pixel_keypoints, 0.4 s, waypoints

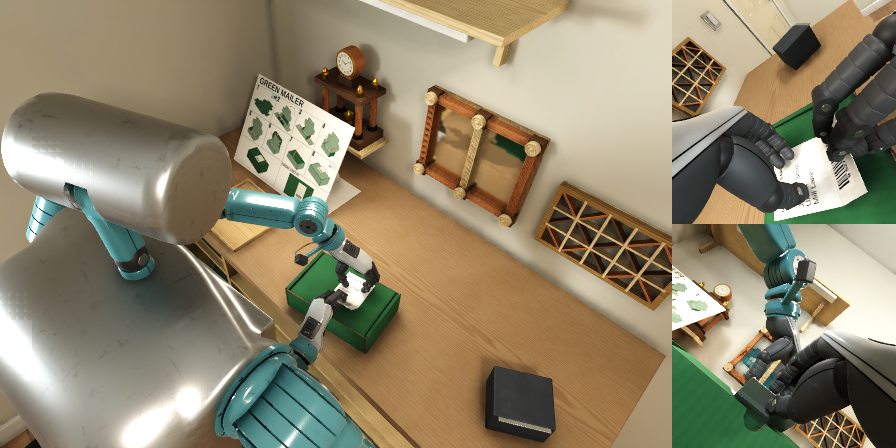R 4 178 1066, 51 -22 83, 25 -89 -38, 5, tips 14 35 125, 21 54 125, 4 55 125. L 48 148 1114, 2 69 72, -96 -17 20, 30, tips 16 -23 125, 21 -69 125, 4 -69 125. Base. Camera 1000, 0 -69 -73

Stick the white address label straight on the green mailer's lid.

R470651487496629492500607486t501493498i500510501m500509501 L518545509510590507527595509t497494500i500500500m500501500 B500500500
